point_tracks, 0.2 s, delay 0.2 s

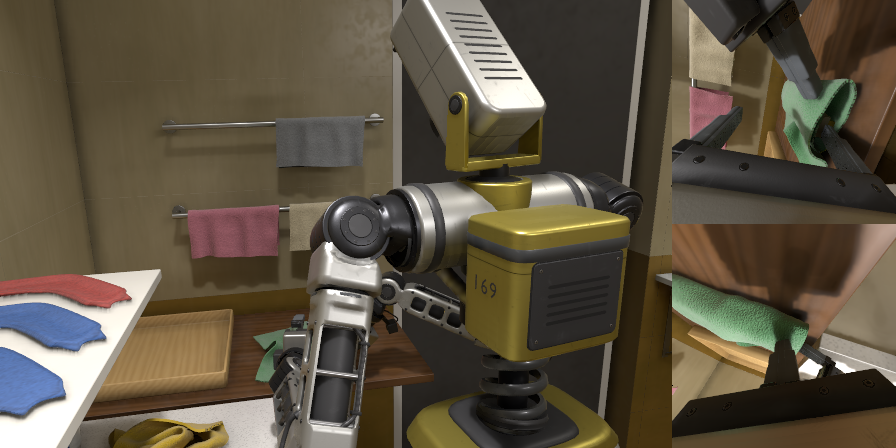R -22 283 1058, -65 71 27, 38 61 -69, 0. L -77 267 1048, 1 -3 100, 3 100 3, 110. Base. Camera 571, -3 -97 -23
0: (360.8, 314.8, 1.025)
1: (323.3, 346.9, 1.064)
2: (326.7, 354.1, 1.051)
10: (294.6, 362.1, 0.928)
11: (300.8, 373.6, 1.050)
12: (298.7, 315.0, 1.046)
base: (0.000, 0.000, 0.000)

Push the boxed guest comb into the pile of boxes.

0: (362.3, 319.5, 1.027)
1: (324.8, 351.3, 1.067)
2: (328.1, 358.5, 1.053)
10: (294.7, 362.1, 0.928)
11: (300.8, 373.5, 1.050)
12: (298.8, 315.0, 1.046)
